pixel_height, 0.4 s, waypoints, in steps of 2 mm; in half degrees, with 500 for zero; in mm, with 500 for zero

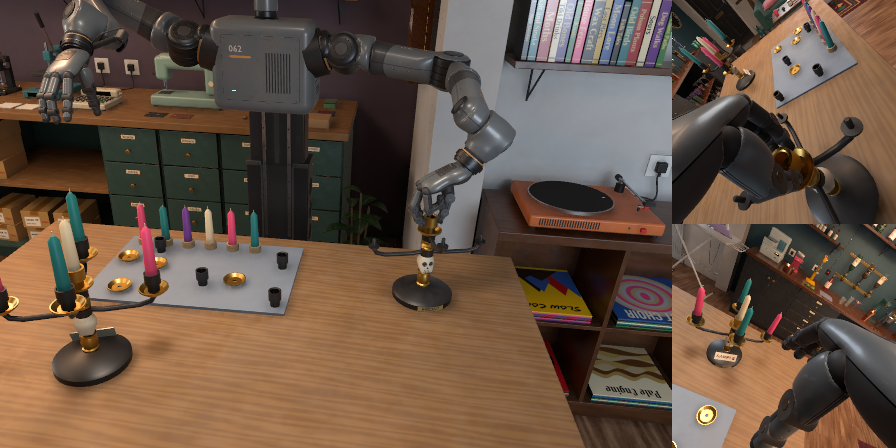R -534 302 1109, 11 98 -16, -18 -14 -97, 96, tips 17 -13 122, 29 106 123, 6 107 125, -18 107 121. L 225 495 1050, -1 100 -1, 99 1 15, 23, tips 17 -25 123, 25 -63 125, 6 -65 125, -13 -42 57. Camera 1557, 2 44 90, 100 -3 0

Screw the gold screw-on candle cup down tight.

R079112627 L430217531500501500499t500501500i500499501m500500500r500501500
